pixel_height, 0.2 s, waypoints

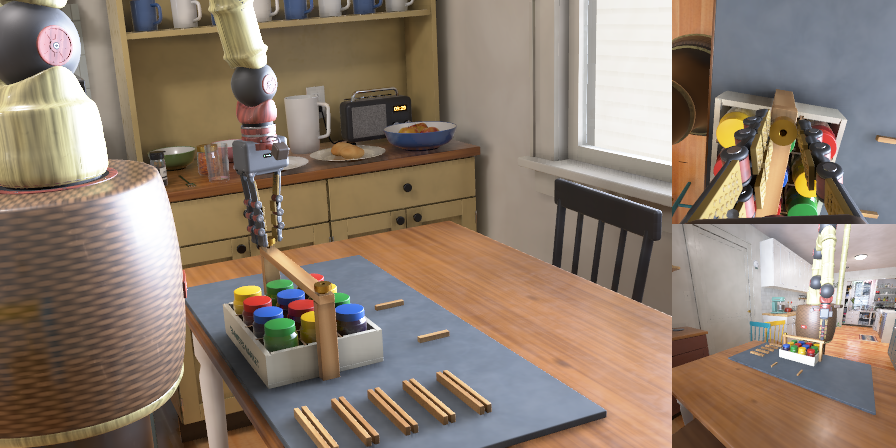R -157 416 1491, 0 100 0, 82 0 57, 24. Camera 608, -2 26 96, 100 7 0

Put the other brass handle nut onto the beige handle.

R267233189500500500491
